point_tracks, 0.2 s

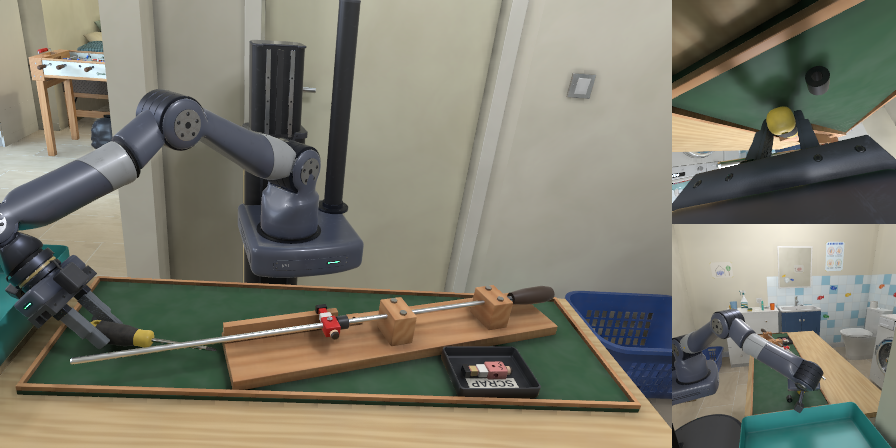R -359 168 790, 64 72 26, 10 -42 90, 32. Base. Camera 1332, 8 -91 -42
0: (44.1, 277.4, 0.758)
1: (96.5, 340.9, 0.767)
2: (113.3, 320.7, 0.813)
base: (0.000, 0.000, 0.000)

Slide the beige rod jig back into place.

0: (45.9, 287.0, 0.765)
1: (98.5, 349.0, 0.775)
2: (113.9, 330.0, 0.819)
